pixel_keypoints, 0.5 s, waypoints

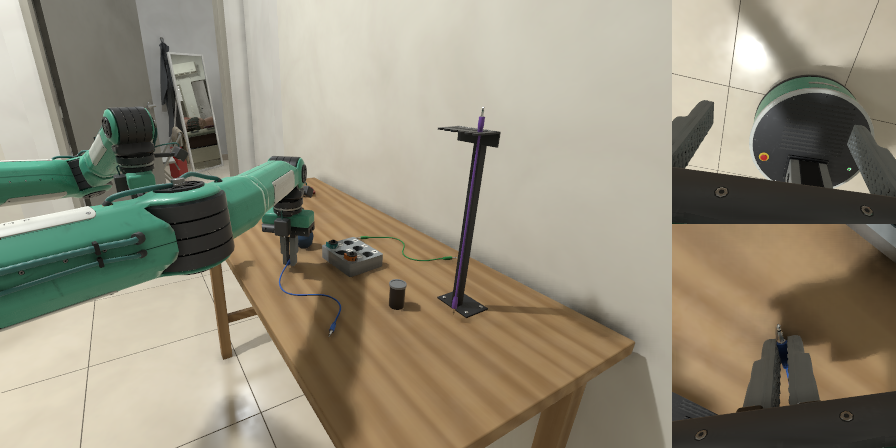R -109 83 873, 0 93 37, 97 9 -23, 8. L -407 1 801, -1 93 37, 54 31 -78, 110. Camera 427, 1 -93 -37

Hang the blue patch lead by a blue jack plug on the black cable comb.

R448363359462444388470444381 L302418499317514499309486499
